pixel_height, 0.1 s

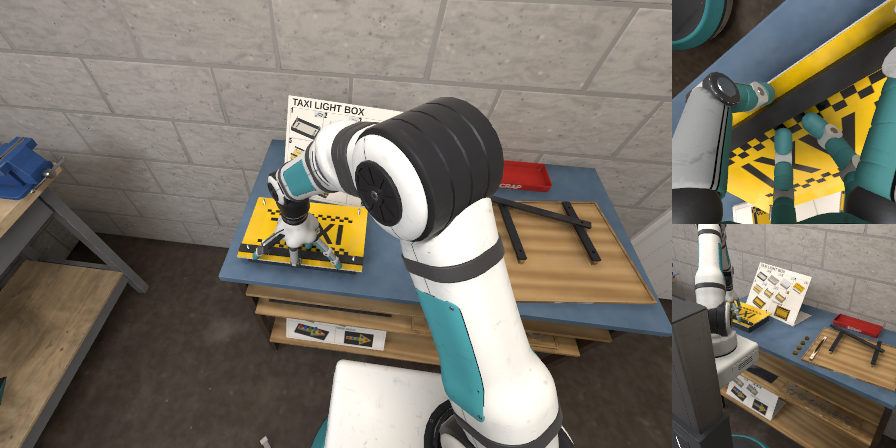R -91 724 454, 0 100 0, 12 0 99, 35, tips 0 -26 147, 108 -35 133, 15 20 147, -15 20 146, -103 -33 137. Base. Head 8 53. Camera 796, 0 80 60, 100 0 0

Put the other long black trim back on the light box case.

R301246088500500500501t500501500i505498497m500501500r500501500l492498493 B500500500 E500500
